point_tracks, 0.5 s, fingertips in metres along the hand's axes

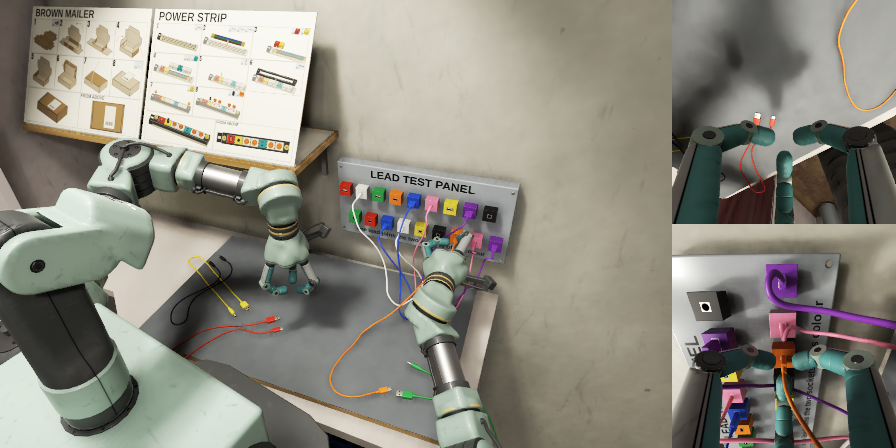R 270 41 1028, 40 -52 76, -43 62 65, 21, tips 0 -18 133, 16 9 132, -16 9 133. L -93 139 978, 6 83 56, 87 23 -43, 23, tips 0 19 133, 17 -10 132, -17 -9 132. Base. Camera 799, -6 -83 -56
0: (443.0, 272.9, 0.937)
1: (460.3, 235.5, 1.015)
2: (449.3, 246.4, 1.041)
3 thumb: (0.000, -0.018, 0.133)
4 index: (0.016, 0.009, 0.132)
5 middle: (-0.016, 0.009, 0.133)
10: (285.0, 243.1, 0.911)
11: (299.9, 290.9, 0.969)
12: (283.3, 285.1, 0.987)
13 thumb: (0.000, 0.019, 0.133)
14 index: (0.017, -0.010, 0.132)
15 middle: (-0.017, -0.009, 0.132)
base: (0.000, 0.000, 0.000)

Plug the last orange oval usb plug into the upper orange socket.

0: (440.4, 280.1, 0.909)
1: (458.4, 241.1, 0.986)
2: (447.2, 252.1, 1.013)
3 thumb: (0.000, -0.019, 0.133)
5 middle: (-0.015, 0.009, 0.133)
10: (287.3, 244.8, 0.908)
11: (302.0, 292.5, 0.967)
12: (285.5, 287.1, 0.984)
13 thumb: (0.000, 0.018, 0.133)
14 index: (0.016, -0.010, 0.133)
15 middle: (-0.016, -0.009, 0.133)
base: (0.000, 0.000, 0.001)
